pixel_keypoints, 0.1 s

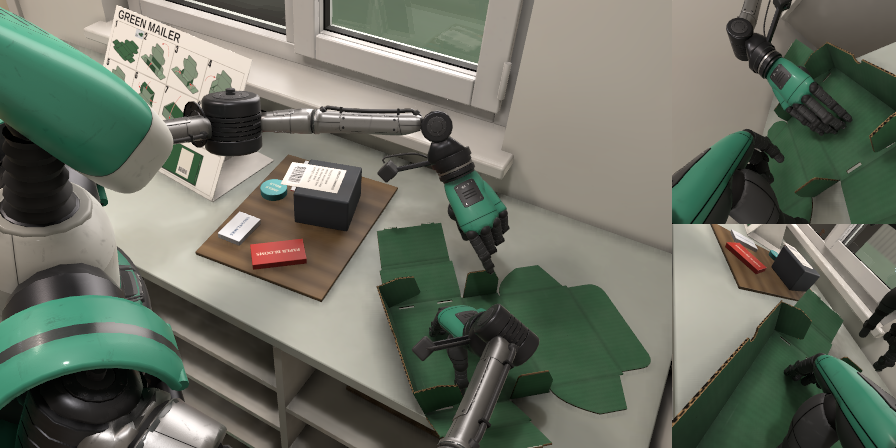R 179 215 1003, 0 73 68, -21 -67 71, 96, tips 16 -11 122, 21 104 125, 4 106 125, -13 106 122, -28 104 102. L 237 45 1055, 31 67 67, -29 -61 74, 49, tips 15 -2 125, 15 -88 125, 6 -44 74, -10 -40 66, -22 -39 60. Base. Camera 1618, 1 -75 -66

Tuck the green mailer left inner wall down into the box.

R620637510620750510599670504t502503501i500502500m499496502r500500500l500500500 L631470507635527504654561508t500497500i500506500m500500500r500499499l501500499 B500500500
